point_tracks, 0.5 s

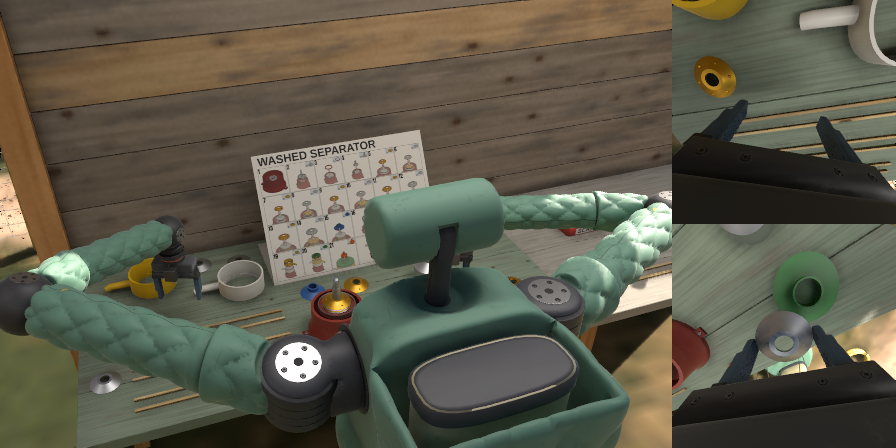R 307 150 1715, 2 84 54, 100 -3 1, 76. L -435 196 1744, 2 84 54, 100 2 -7, 97. Base. Camera 1199, -2 -84 -54
0: (450.4, 241.7, 1.650)
1: (429.3, 278.3, 1.715)
2: (464.4, 277.3, 1.715)
10: (172.0, 258.3, 1.680)
11: (199.6, 293.8, 1.740)
12: (158.6, 292.7, 1.748)
base: (0.000, 0.000, 0.000)

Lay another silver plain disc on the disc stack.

0: (407.4, 233.2, 1.620)
1: (389.4, 270.8, 1.684)
2: (421.2, 270.0, 1.685)
10: (134.3, 267.7, 1.707)
11: (162.6, 302.4, 1.767)
12: (122.3, 301.1, 1.775)
